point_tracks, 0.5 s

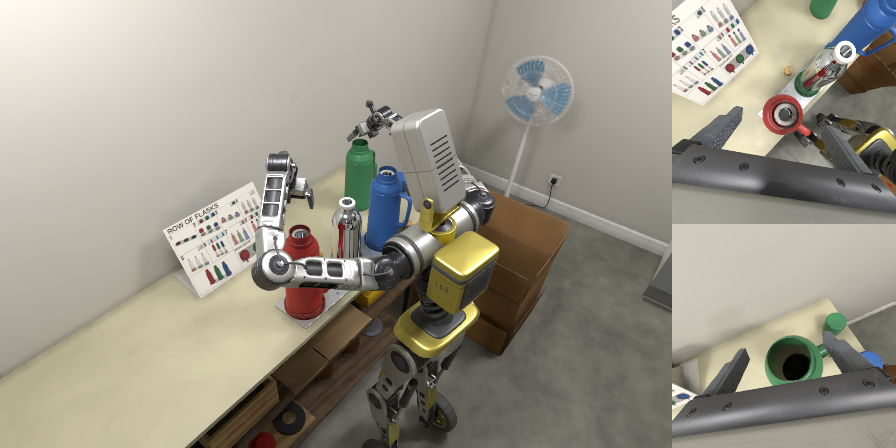R 103 -388 1951, -40 19 89, 81 -37 45, 102. L -134 -65 1365, 7 43 90, 99 11 -13, 110. Base. Camera 2106, 0 -77 -64
0: (371.7, 123.3, 1.844)
1: (347.4, 138.1, 1.924)
2: (369.5, 130.2, 1.979)
10: (284.4, 181.5, 1.257)
11: (312.0, 203.8, 1.357)
12: (270.6, 199.5, 1.374)
base: (0.000, 0.000, 0.000)

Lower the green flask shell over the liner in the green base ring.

0: (371.6, 133.9, 1.875)
1: (347.7, 147.9, 1.955)
2: (369.4, 139.7, 2.009)
